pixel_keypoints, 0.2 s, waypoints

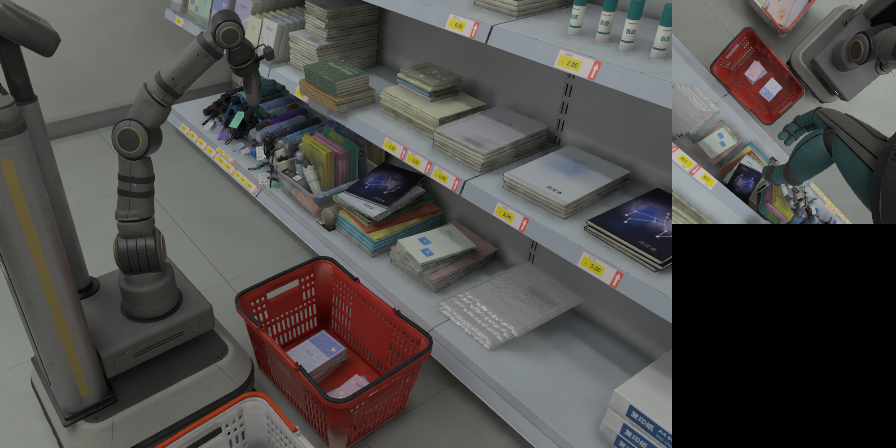R -129 -279 1419, 69 12 71, -40 89 24, 40, tips 12 13 104, 17 66 105, 4 66 105. Base. Camera 1378, 0 -83 -56

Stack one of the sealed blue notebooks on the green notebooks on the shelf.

R402297500450298500438338501t500500500i500500500m500500500 B500489500
